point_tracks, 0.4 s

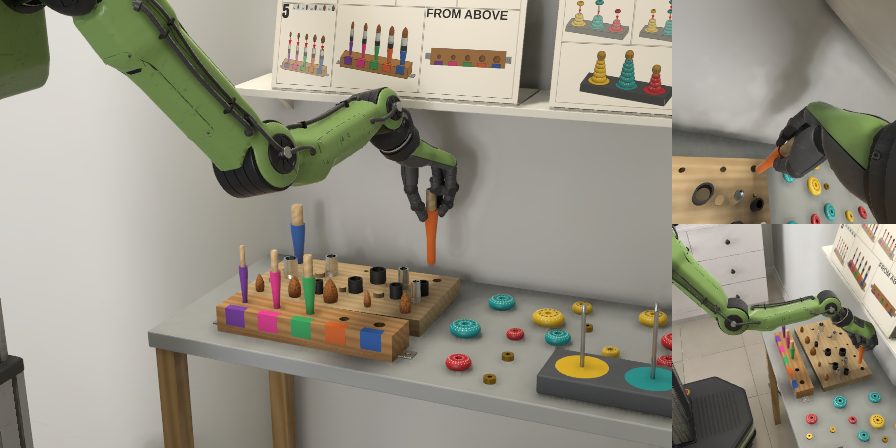R 152 -22 1809, 11 92 37, 79 -31 53, 15, tips 15 32 124, 23 62 125, 6 62 125, -10 41 59. Base. Camera 707, -3 -95 -31
0: (422.9, 138.6, 1.765)
1: (421.0, 212.5, 1.800)
2: (437.4, 205.9, 1.819)
3: (0.015, 0.032, 0.124)
4: (0.023, 0.062, 0.125)
5: (0.006, 0.062, 0.125)
6: (-0.010, 0.041, 0.059)
base: (0.000, 0.000, 0.000)

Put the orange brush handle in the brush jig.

0: (391.5, 140.0, 1.704)
1: (393.9, 215.0, 1.743)
2: (404.0, 211.2, 1.753)
3: (0.016, 0.047, 0.119)
4: (0.022, 0.055, 0.123)
5: (0.006, 0.055, 0.122)
6: (-0.010, 0.042, 0.056)
